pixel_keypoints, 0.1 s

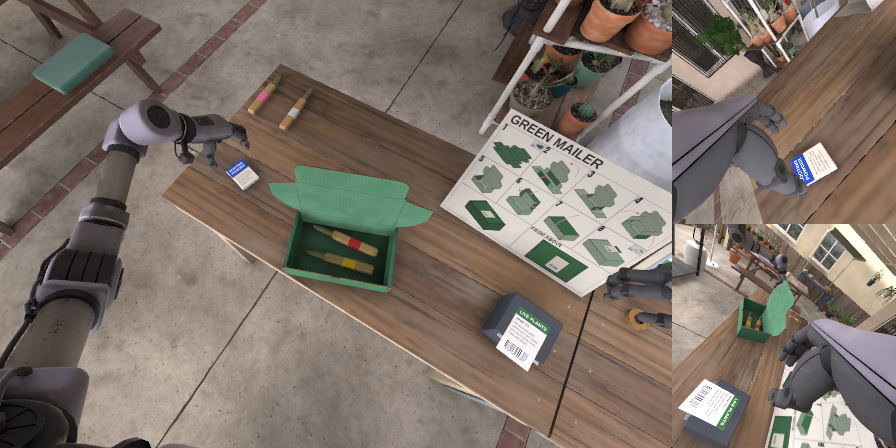R 456 124 477, -13 30 94, -77 -63 10, 43, tips 15 18 124, 23 76 125, 5 76 125, -11 40 66, -27 38 59. L -279 -183 807, 0 36 93, -73 63 -25, 81, tips 15 1 125, 25 -95 125, 5 -95 125, -11 -40 66, -27 -38 59. Base. Camera 811, 0 -36 -93

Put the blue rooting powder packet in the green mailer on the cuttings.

R879610501808637501775601500t500500500i500499500r500500500l500500500 L378352513t500500500i500500500m500500500r500500500l500500500 B500500500
